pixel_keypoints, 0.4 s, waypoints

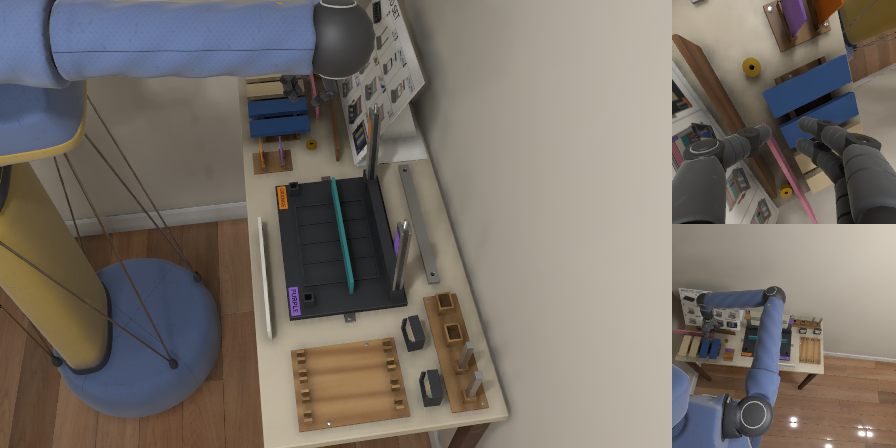R -77 -335 1609, -18 52 84, -93 -38 3, 33, tips 0 -28 175, 15 27 177, -15 27 177. Base. Camera 2066, 0 -58 -81

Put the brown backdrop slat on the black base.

R491249484494306484479302482t500505500i500496500m500496500 B500500500
